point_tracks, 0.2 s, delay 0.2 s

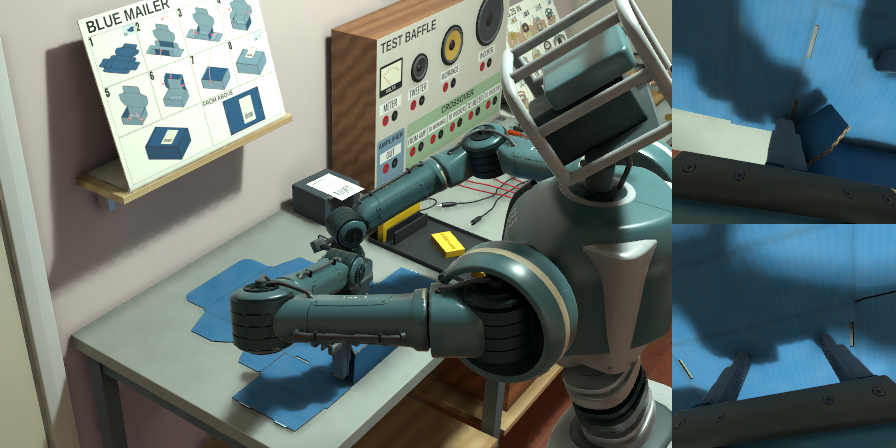R 20 187 1774, 1 87 50, 61 -40 69, 89. L 10 256 1617, 0 87 49, 61 -39 69, 0. Base. Camera 1858, -1 -87 -50
0: (345.2, 267.2, 1.714)
1: (328.0, 333.0, 1.737)
2: (361.8, 306.7, 1.811)
10: (340.6, 312.2, 1.558)
11: (344.0, 365.3, 1.624)
12: (337.0, 371.0, 1.610)
base: (0.000, 0.000, 0.000)

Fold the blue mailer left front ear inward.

0: (346.3, 273.7, 1.717)
1: (329.8, 339.8, 1.738)
2: (363.7, 312.5, 1.814)
10: (344.9, 309.1, 1.559)
11: (348.2, 362.4, 1.625)
12: (341.3, 368.0, 1.611)
